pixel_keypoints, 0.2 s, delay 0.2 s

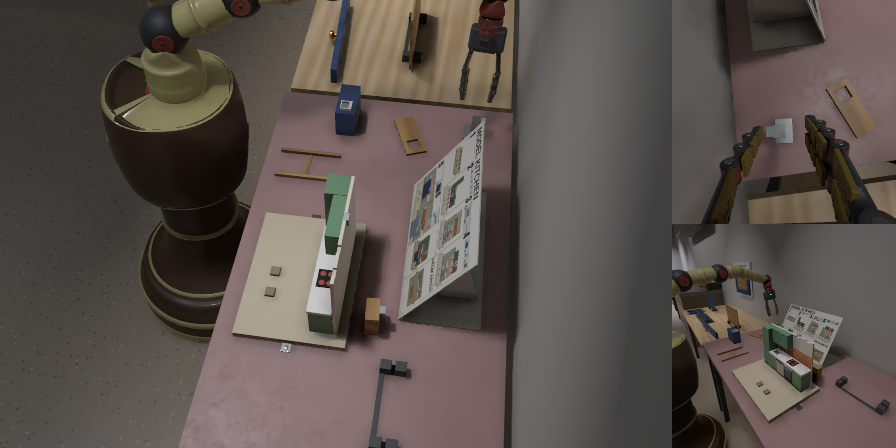R 381 -354 1973, -8 85 52, -97 -19 17, 59. Base. Camera 1511, -2 -61 -79

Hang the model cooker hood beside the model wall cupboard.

R653250517660316517631309517 B500500500
